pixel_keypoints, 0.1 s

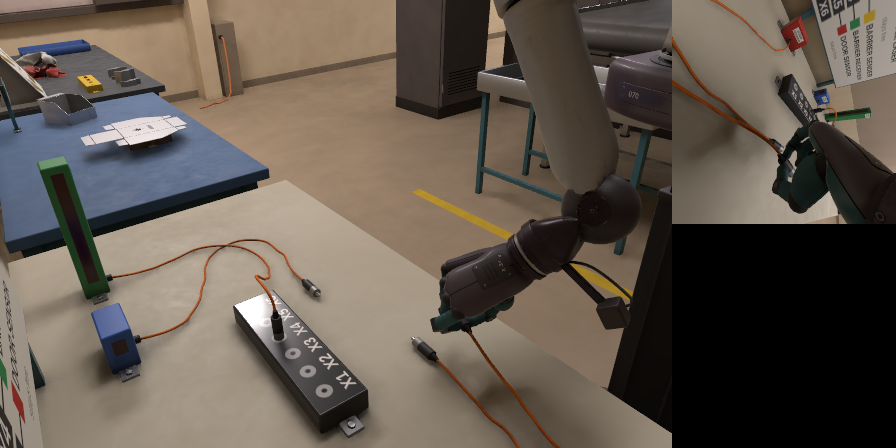R 167 136 684, -5 57 82, -96 20 -20, 2, tips 18 34 106, 18 59 108, 6 44 64, -10 41 57, -21 40 52. Base. Camera 501, -6 -88 -48

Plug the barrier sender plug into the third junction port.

R626571491617638487604640493t500510495i502490494m500501499r499501499l500500500
